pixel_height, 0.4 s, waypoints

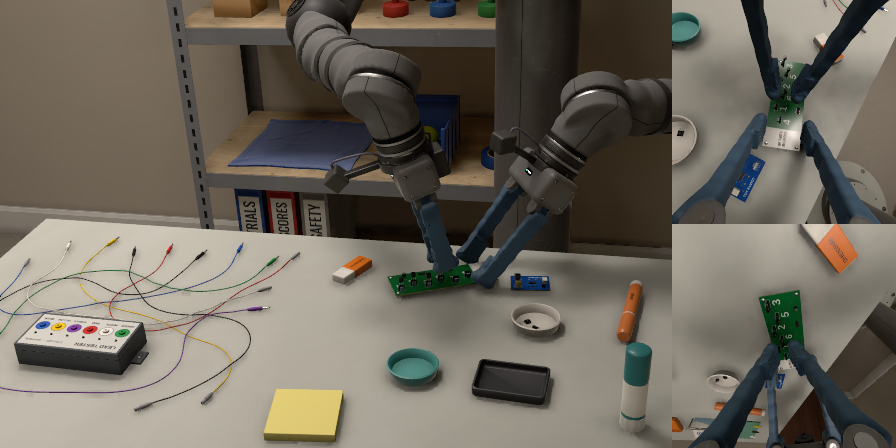R 97 600 1061, 27 96 5, -18 0 98, 13. L 148 624 1077, -61 78 -12, -19 0 98, 48. Camera 644, -3 46 89, 100 7 0

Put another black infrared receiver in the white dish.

R442266027500499500500 L477267013500500499491
